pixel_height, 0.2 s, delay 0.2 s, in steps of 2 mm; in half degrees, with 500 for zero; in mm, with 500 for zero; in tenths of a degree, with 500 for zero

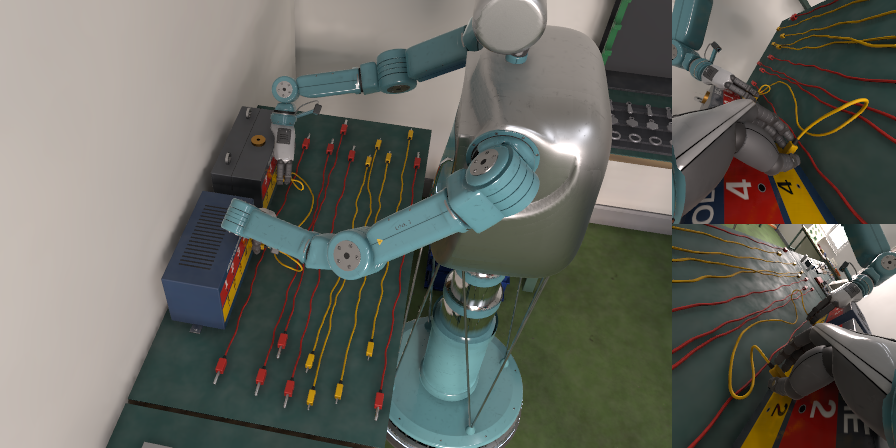R -101 1219 1300, -9 100 1, -4 0 -100, 21, tips 15 29 124, 24 65 125, 6 65 125. L -145 1222 1060, -15 99 5, -35 -1 -94, 21, tips 15 -29 125, 24 -65 125, 7 -65 125. Base. Camera 2048, 2 73 68, 100 -3 0

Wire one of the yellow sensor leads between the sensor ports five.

R285172418499502499499t500500500i500499500m500499500 L262240418500497501498t500500500i500501500m500500500 B500500500
